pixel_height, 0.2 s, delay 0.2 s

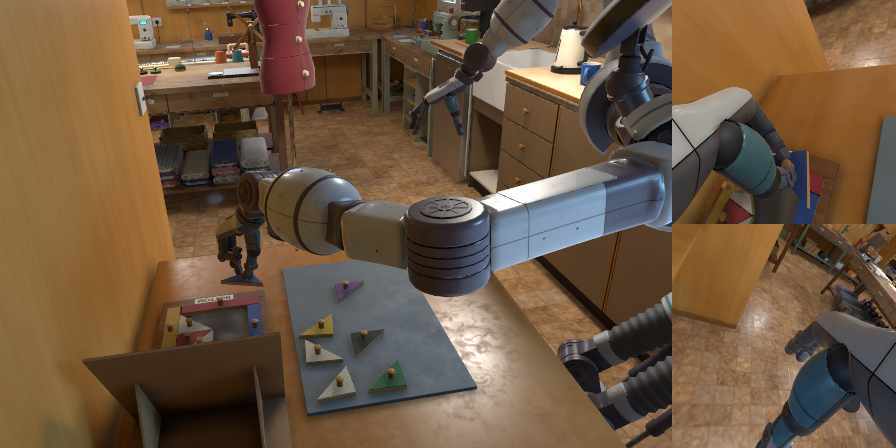R 307 514 1721, 0 100 0, -97 0 25, 119, tips 21 -14 152, 30 130 154, 6 130 155. L -238 633 1081, 1 100 -1, 82 -1 -57, 2, tips 21 -42 153, 24 -75 155, 9 -54 89. Base. Camera 738, -2 44 90, 100 4 0

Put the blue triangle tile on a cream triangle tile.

R437129224500500500500t500500500i500500500 L207285094501537501498t500498499i500502499
